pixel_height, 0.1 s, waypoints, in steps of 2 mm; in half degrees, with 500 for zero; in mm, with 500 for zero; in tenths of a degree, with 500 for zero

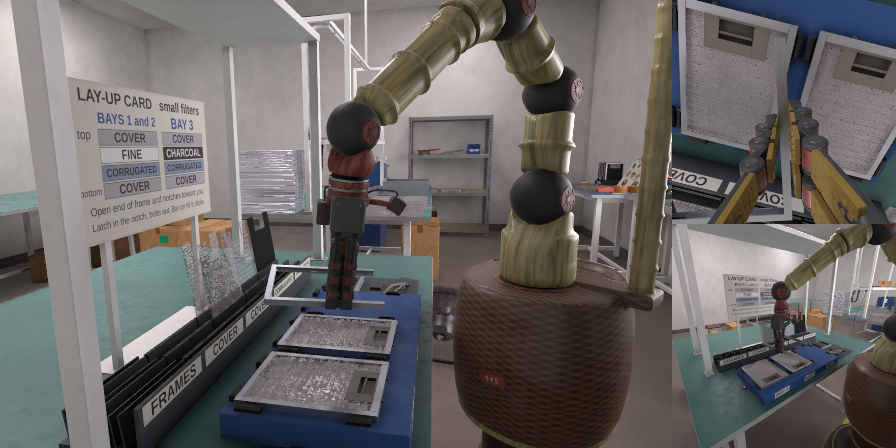R 1 249 711, -9 99 10, 5 11 -99, 8. Base. Camera 1152, 0 17 98, 100 2 0

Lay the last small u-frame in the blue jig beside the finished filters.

R343326423486530491498 B500500500
